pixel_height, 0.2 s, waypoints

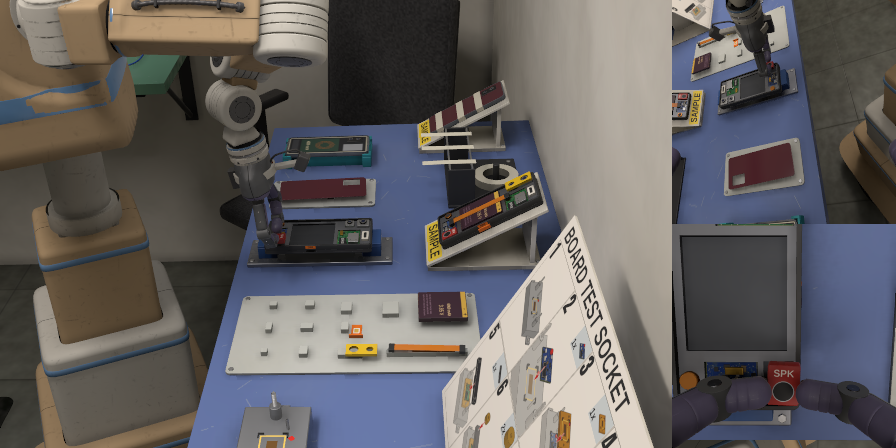R -140 749 1220, 18 98 -1, -10 1 -100, 13, tips 0 -15 130, 0 14 131. L -236 499 1537, 17 67 -73, -93 35 11, 126, tips 0 75 146, 0 -74 147. Base. Camera 800, -3 51 86, 100 6 0

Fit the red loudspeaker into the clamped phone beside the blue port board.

R276239048499496500487t500505497i500492496 L218023301 B500499501
